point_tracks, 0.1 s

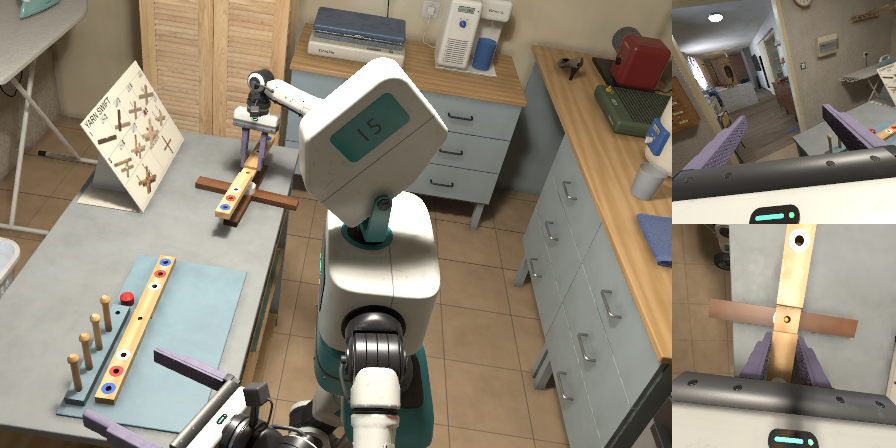R -255 -181 1914, -16 87 46, -97 -23 8, 39. L -285 225 873, -90 -31 32, 43 -43 80, 128. Base. Camera 1151, 13 -78 -61
0: (255.0, 126.0, 1.859)
1: (260.2, 165.5, 1.912)
2: (241.4, 161.2, 1.917)
10: (200.7, 421.2, 0.835)
11: (163.3, 354.2, 0.932)
12: (89.3, 422.1, 0.814)
base: (0.000, 0.000, 0.000)

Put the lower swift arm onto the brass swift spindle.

0: (255.0, 127.7, 1.863)
1: (258.6, 166.7, 1.916)
2: (243.0, 163.1, 1.920)
10: (200.9, 421.4, 0.834)
11: (163.5, 354.4, 0.931)
12: (89.4, 422.4, 0.813)
